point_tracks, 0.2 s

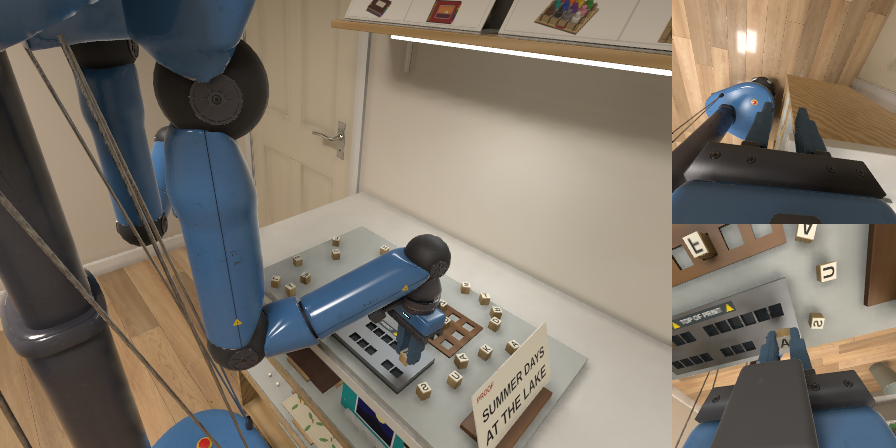R 140 246 742, -4 86 51, 57 44 -70, 19. L -469 -41 1180, -4 86 50, 75 -31 59, 34. Base. Camera 1502, 4 -86 -51
0: (416.7, 303.6, 0.681)
1: (400.7, 343.9, 0.756)
2: (414.7, 357.3, 0.728)
10: (175.5, 173.4, 1.119)
11: (190.6, 207.2, 1.195)
12: (173.4, 212.3, 1.164)
base: (0.000, 0.000, 0.000)

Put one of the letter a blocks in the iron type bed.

0: (409.5, 307.7, 0.677)
1: (397.0, 351.2, 0.745)
2: (404.9, 357.8, 0.732)
10: (175.8, 173.4, 1.119)
11: (190.8, 207.2, 1.196)
12: (173.6, 212.3, 1.164)
